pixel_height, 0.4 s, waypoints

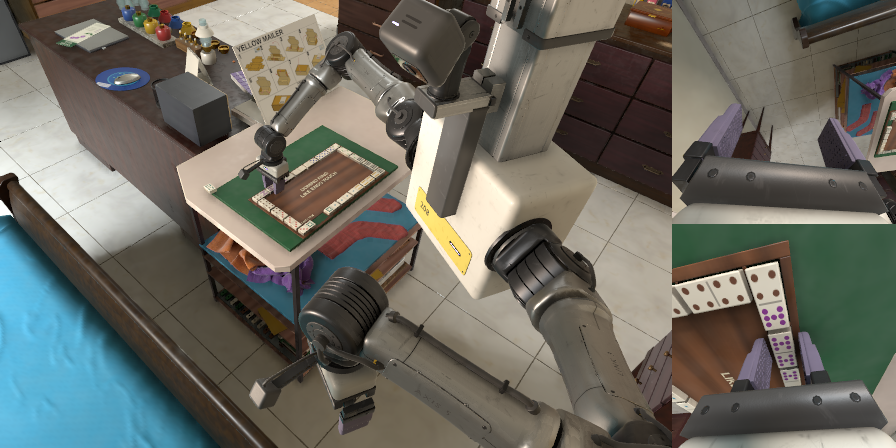R -166 983 1117, 0 100 0, -75 0 66, 36. L 23 587 270, 0 100 0, -37 0 93, 94. Base. Camera 1010, 2 72 70, 100 -3 0

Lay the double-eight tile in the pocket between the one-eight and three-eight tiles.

R267178052499488499500 L337384424 B500500500
